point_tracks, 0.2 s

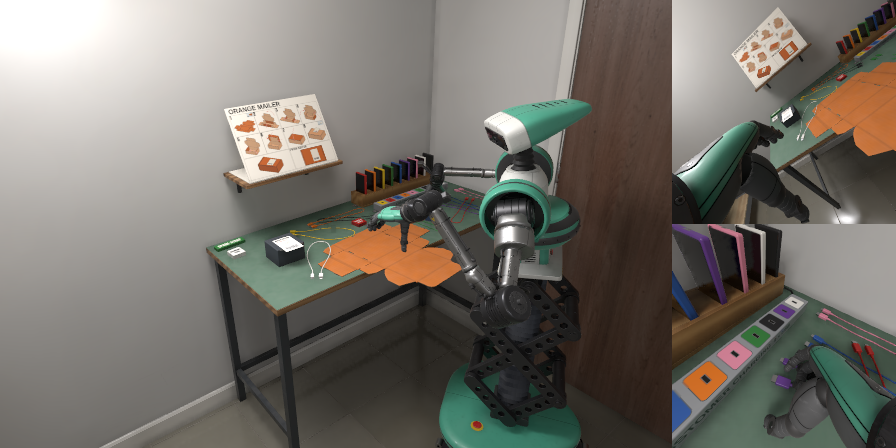R 445 -118 2350, -37 77 53, 63 -21 75, 47, tips 16 4 123, 15 88 124, 6 44 74, -10 40 67, -21 39 60. L 162 38 1426, -13 79 60, 61 54 -58, 96, tips 15 12 123, 21 -106 124, 4 -106 125, -13 -107 122, -28 -104 102. Base. Camera 1763, -4 -91 -42
0: (437.4, 179.1, 2.287)
1: (422.3, 200.2, 2.325)
2: (428.9, 197.8, 2.375)
3: (0.016, 0.004, 0.123)
4: (0.015, 0.088, 0.124)
5: (0.006, 0.044, 0.074)
6: (-0.010, 0.040, 0.067)
7: (-0.021, 0.039, 0.060)
10: (397.8, 203.0, 1.354)
11: (402.9, 246.9, 1.392)
12: (376.8, 225.3, 1.460)
13: (0.015, 0.012, 0.123)
14: (0.021, -0.106, 0.124)
15: (0.004, -0.106, 0.125)
16: (-0.013, -0.107, 0.122)
17: (-0.028, -0.104, 0.102)
base: (0.000, 0.000, 0.000)

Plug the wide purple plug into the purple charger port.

0: (438.8, 178.2, 2.298)
1: (423.6, 199.3, 2.335)
2: (430.3, 197.0, 2.386)
4: (0.015, 0.089, 0.124)
6: (-0.010, 0.041, 0.066)
10: (397.7, 203.0, 1.355)
11: (402.9, 246.9, 1.393)
12: (376.7, 225.2, 1.460)
base: (0.000, 0.000, -0.001)
